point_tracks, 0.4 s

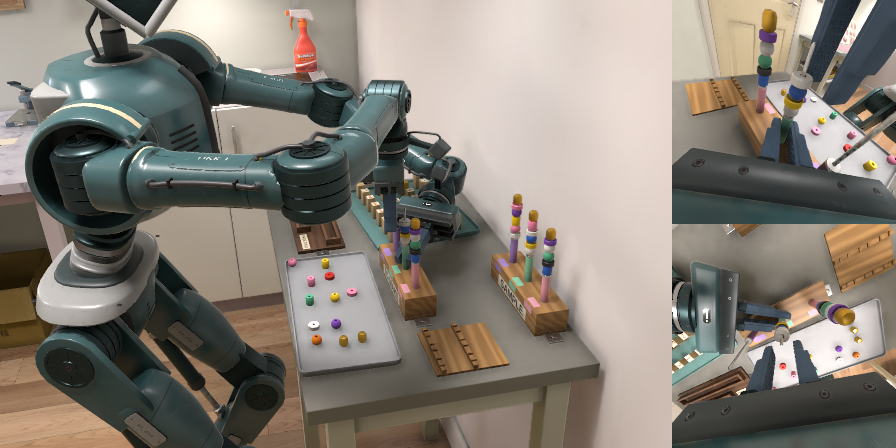R 92 -7 1156, 6 88 47, -7 47 -88, 26. L 121 57 1186, -45 71 -55, -87 -19 46, 11. Base. Camera 1478, -6 -88 -47
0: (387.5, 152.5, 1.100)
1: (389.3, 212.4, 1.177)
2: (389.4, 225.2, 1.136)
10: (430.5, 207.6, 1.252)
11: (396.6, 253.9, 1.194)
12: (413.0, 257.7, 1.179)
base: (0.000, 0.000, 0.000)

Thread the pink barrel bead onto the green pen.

0: (342.2, 185.6, 1.142)
1: (346.4, 241.8, 1.217)
2: (344.9, 254.3, 1.179)
10: (430.5, 207.5, 1.252)
11: (399.5, 254.5, 1.191)
12: (410.0, 257.0, 1.182)
